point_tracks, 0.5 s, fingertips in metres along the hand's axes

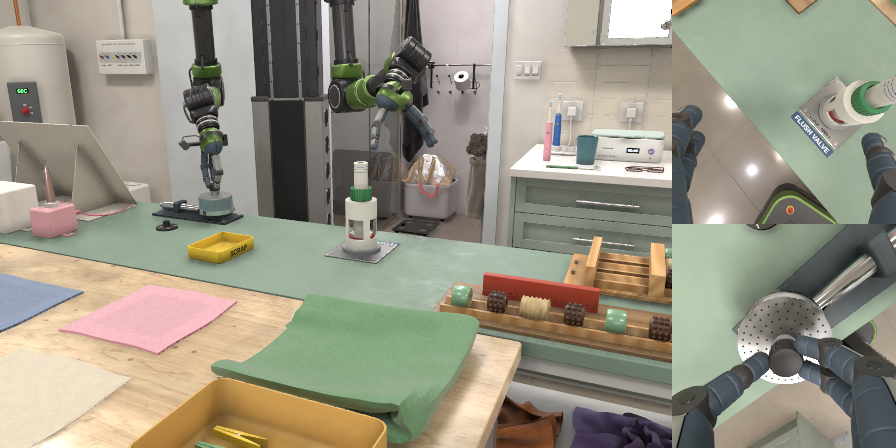R -338 -113 1676, 2 96 29, -48 -24 84, 20, tips 0 -19 144, 12 17 146, -12 18 146. L 160 -196 1444, 17 96 -21, -95 11 -28, 126, tips 0 75 145, 12 -74 147, -12 -74 147. Base. Camera 465, -2 -96 -28
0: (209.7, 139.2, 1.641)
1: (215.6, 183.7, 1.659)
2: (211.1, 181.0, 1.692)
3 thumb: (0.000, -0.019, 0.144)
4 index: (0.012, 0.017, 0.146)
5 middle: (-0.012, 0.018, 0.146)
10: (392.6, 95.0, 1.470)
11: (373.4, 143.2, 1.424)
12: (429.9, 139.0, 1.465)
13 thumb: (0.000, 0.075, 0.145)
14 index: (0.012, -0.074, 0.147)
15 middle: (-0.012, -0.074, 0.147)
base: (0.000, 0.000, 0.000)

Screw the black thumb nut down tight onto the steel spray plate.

0: (210.7, 139.2, 1.642)
1: (221.4, 182.4, 1.673)
2: (206.4, 182.2, 1.679)
3 thumb: (0.000, -0.021, 0.144)
4 index: (0.012, 0.018, 0.146)
5 middle: (-0.012, 0.020, 0.146)
10: (392.7, 95.0, 1.470)
11: (373.5, 143.2, 1.424)
12: (429.9, 139.0, 1.465)
